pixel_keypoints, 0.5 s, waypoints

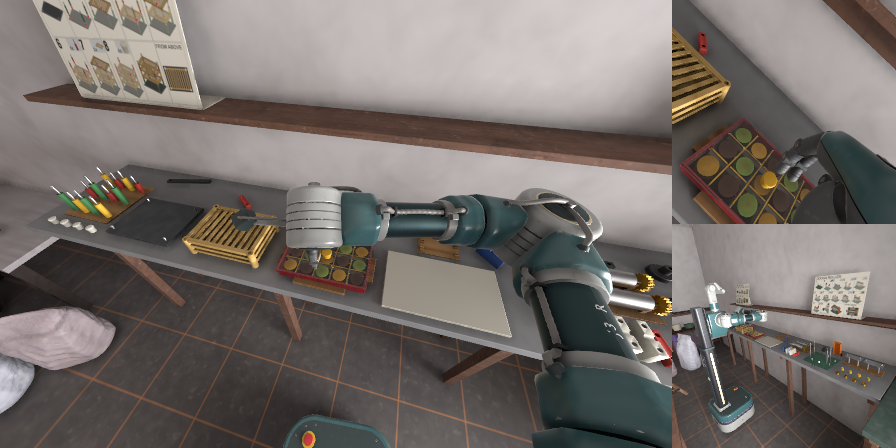R -44 54 494, -3 69 72, 4 -72 70, 56, tips 15 11 125, 24 82 126, 6 82 126, -10 40 66, -22 39 60. Base. Head 9 46. Camera 543, 0 -70 -72

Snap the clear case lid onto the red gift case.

done
